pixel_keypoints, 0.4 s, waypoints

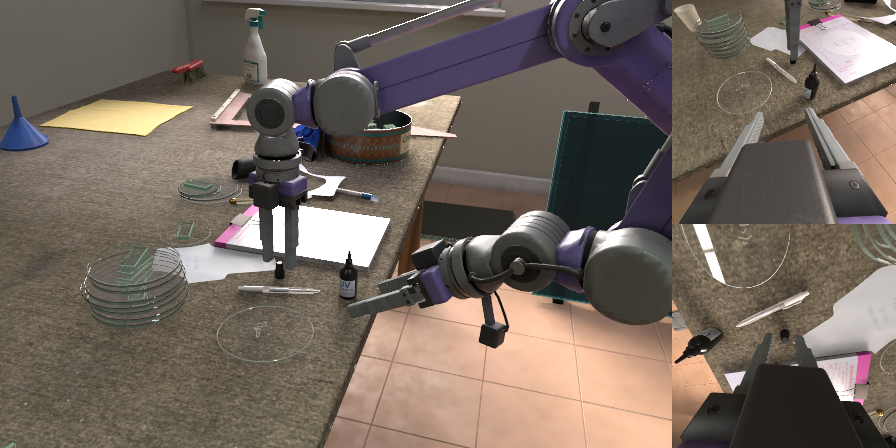R -89 52 912, -2 90 43, -86 -24 46, 32. L 50 99 778, -66 30 69, 60 -33 73, 62. Camera 481, 3 -90 -43

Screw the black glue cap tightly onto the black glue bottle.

R441463512449570520438564503 L593547562551561560513590572
